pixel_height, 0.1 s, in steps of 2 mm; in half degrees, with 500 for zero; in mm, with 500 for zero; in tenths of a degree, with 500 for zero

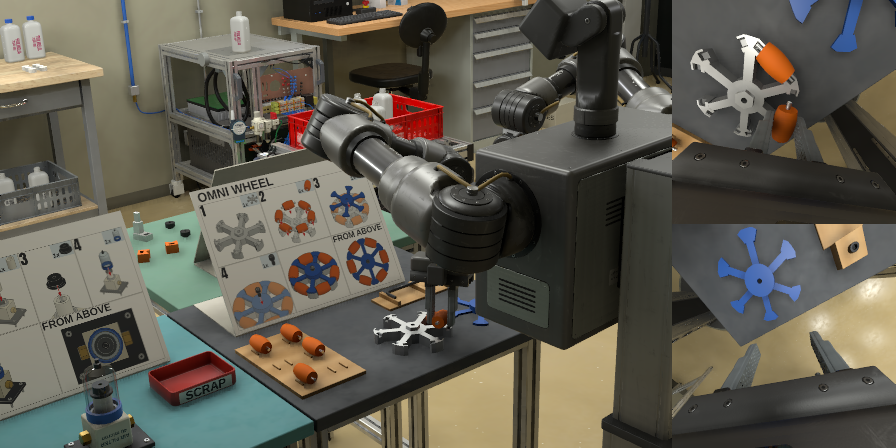R 330 745 1847, 0 100 0, -34 0 94, 70. L 159 804 1655, -4 99 -11, 93 0 -37, 29. Base. Camera 1697, -2 34 94, 100 5 0

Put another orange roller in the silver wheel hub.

R513247476 L443321442500504500492 B500500500
